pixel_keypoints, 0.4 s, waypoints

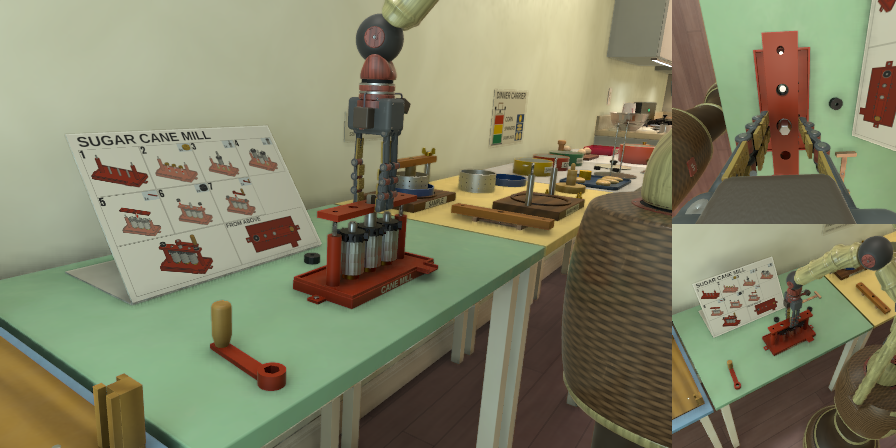R 66 -50 990, -3 97 25, -78 -18 60, 45. Base. Camera 355, 3 -97 -25

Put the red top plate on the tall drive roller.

R538368502547468505522462498 B500500500
